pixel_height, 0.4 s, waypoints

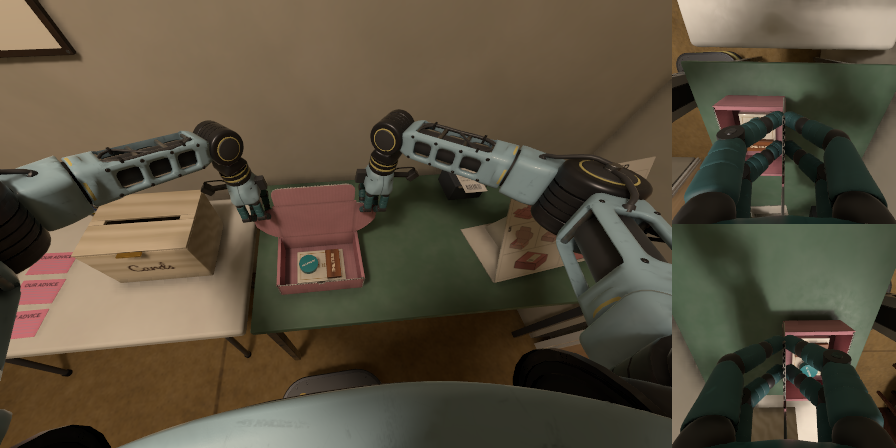R 87 515 415, -10 99 -2, 10 -1 -100, 0, tips 19 -6 130, 19 6 131, -19 6 130, -19 -6 131. L -193 515 388, 11 99 0, -10 1 100, 0, tips 19 6 130, 19 -6 131, -19 -6 130, -19 6 131. Base. Head -8 55. Camera 703, 0 82 57, 100 0 0

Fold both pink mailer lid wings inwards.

R368208188501524500500t500523485i500465473m500465473r500535473 L260216188502477501500t500477485i500535473m500535473r500466473 B500500500 E500500
